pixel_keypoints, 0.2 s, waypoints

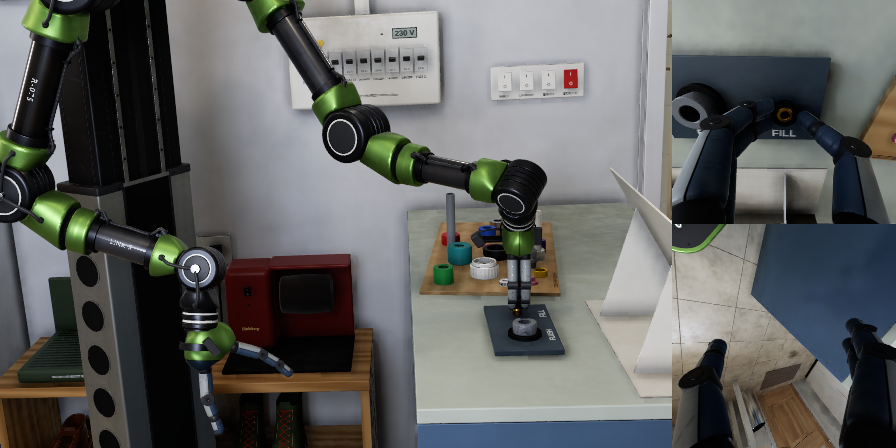R -145 293 1528, 60 78 17, 75 -62 23, 126, tips 0 -75 146, 12 74 147, -12 74 147. L 337 135 1663, 5 97 26, 15 -26 95, 25, tips 0 23 146, 12 -19 147, -12 -18 147. Base. Camera 1500, -5 -97 -26

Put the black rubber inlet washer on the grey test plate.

R371675500381798500447713500t500500500i500500500m500500500 L680526502679613501680624504t500498500i500503499m500501500 B500500499
